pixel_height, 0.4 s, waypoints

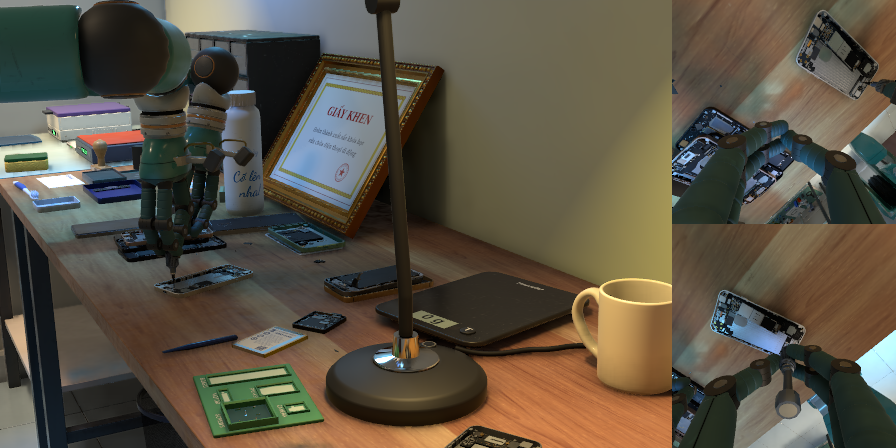R -227 327 1198, 1 100 0, -29 0 -96, 4, tips 0 -11 144, 12 11 146, -12 11 146. L -230 338 1341, -20 95 -24, -34 -29 -89, 0, tips 0 5 145, 12 -3 147, -12 -5 146. Base. Camera 391, -1 25 97, 100 2 0

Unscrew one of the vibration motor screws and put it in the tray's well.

R171238071500500500496t500520489i500483492m500481491 L187225052t500498500i500502499m500501499 B500500500
